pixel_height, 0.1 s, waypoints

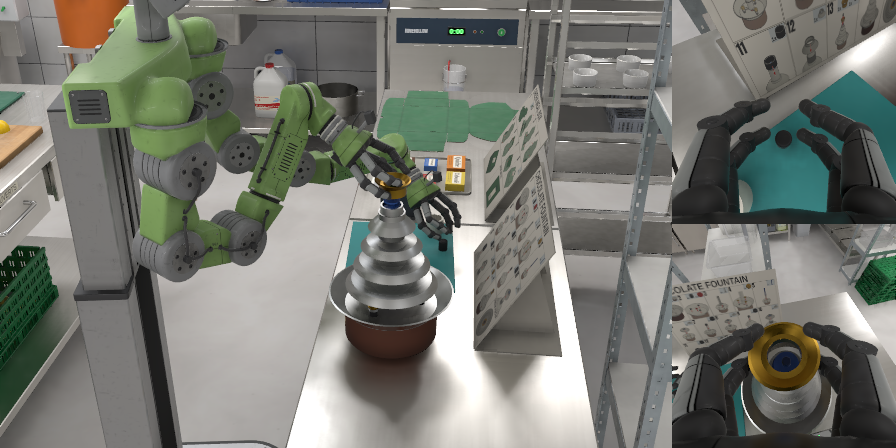R 103 759 1551, 76 59 -28, -35 0 -94, 40, tips 18 -28 147, 18 28 147, -18 34 147, -18 -34 147. L 264 1076 1904, 53 67 -52, -70 0 -72, 29, tips 19 23 147, 18 -23 147, -18 -23 147, -18 23 147. Base. Camera 1149, -1 48 87, 100 3 0

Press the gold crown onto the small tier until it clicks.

R394183382500500500499t500500500i500499500m500482496r500518496 L446228073500500500501t500500500i500500500m500500500r500500500 B500500500
